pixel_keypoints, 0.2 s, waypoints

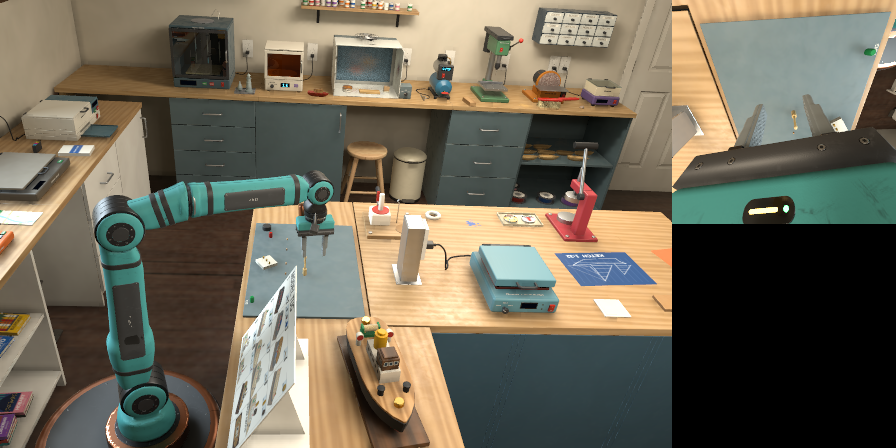R -69 88 1726, -6 87 50, -97 6 -23, 51. Base. Camera 1127, 6 -86 -51

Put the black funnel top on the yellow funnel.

R469479540478526539457528540 B500500500
